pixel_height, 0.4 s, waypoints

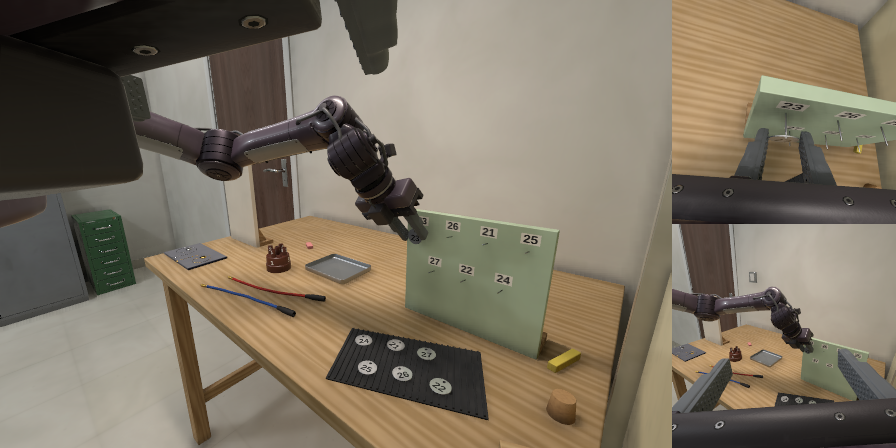R -44 -30 147, 19 7 98, 98 -12 -18, 110. L 146 184 580, 58 76 29, 68 -24 -69, 32. Camera 377, -1 27 96, 100 3 0

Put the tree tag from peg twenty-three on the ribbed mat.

R231069407500500500500 L407232196500500500498
